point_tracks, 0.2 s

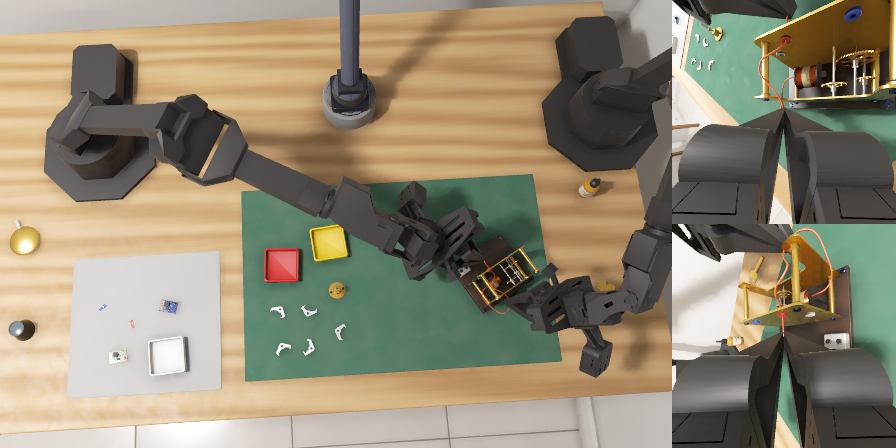R 236 53 1015, 78 19 60, -58 58 57, 0. L 287 131 998, -62 14 77, 73 -26 63, 0. Camera 1071, 0 -27 -96
0: (427.8, 242.2, 0.943)
1: (481.9, 251.5, 1.009)
2: (473.3, 258.2, 1.021)
10: (579.2, 299.8, 0.905)
11: (514.5, 301.2, 1.004)
12: (507.7, 305.4, 0.992)

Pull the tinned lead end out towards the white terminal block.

0: (427.9, 242.2, 0.943)
1: (482.0, 251.5, 1.009)
2: (473.2, 258.3, 1.021)
10: (582.4, 293.1, 0.887)
11: (517.4, 299.5, 0.987)
12: (510.3, 302.8, 0.974)
